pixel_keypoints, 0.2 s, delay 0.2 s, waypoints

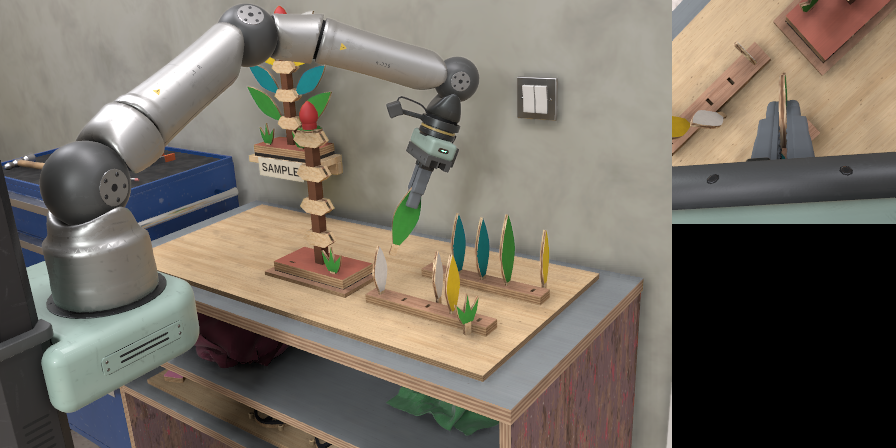R 136 -43 1339, -31 92 25, -19 -32 93, 4. Base. Camera 593, -8 -94 -33

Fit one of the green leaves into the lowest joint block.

R601377485567467495567462491 B500500500
